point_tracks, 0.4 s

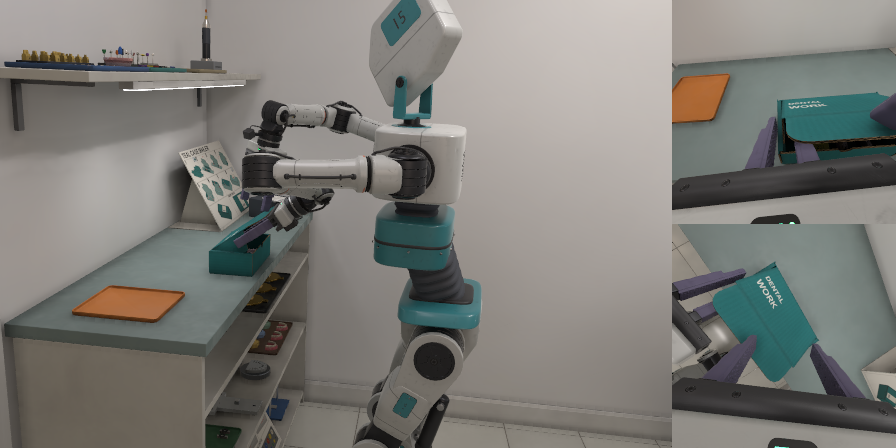R -232 -65 1777, -25 94 25, -66 -35 66, 92. L -256 44 1670, -83 51 22, 8 -28 96, 24. Base. Camera 547, 4 -97 -24
0: (263.4, 160.1, 1.747)
1: (265.6, 206.7, 1.740)
2: (243.2, 194.0, 1.814)
10: (276.1, 216.5, 1.643)
11: (242.0, 236.8, 1.691)
12: (238.3, 241.9, 1.649)
base: (0.000, 0.000, 0.000)

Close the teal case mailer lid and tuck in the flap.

0: (263.2, 160.3, 1.748)
1: (265.4, 207.0, 1.741)
2: (243.0, 194.2, 1.815)
10: (284.9, 211.2, 1.637)
11: (250.6, 231.9, 1.685)
12: (247.0, 236.7, 1.644)
